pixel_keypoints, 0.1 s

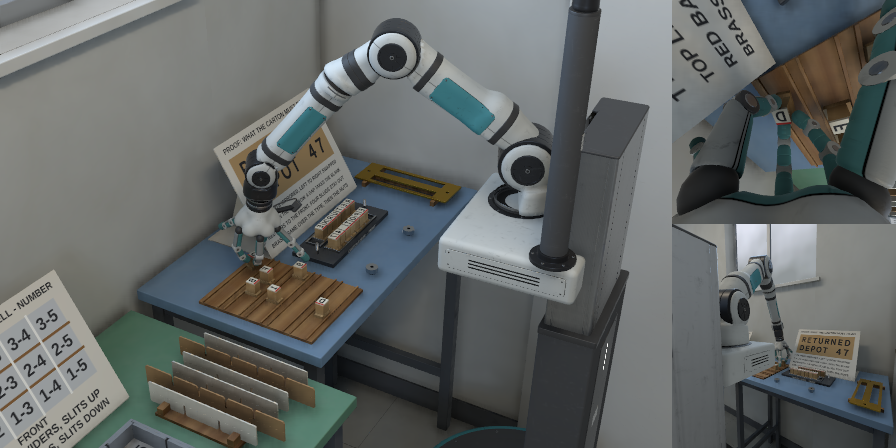R -190 72 2168, -11 77 63, -41 54 -73, 22, tips 0 -19 148, 113 -37 129, 11 14 147, -12 17 148, -111 -36 131. Base. Camera 1220, -1 -86 -51

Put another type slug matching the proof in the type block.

R422485500421539497417548503t500507497i499501501m498497499r503496497l499500499 B500500500
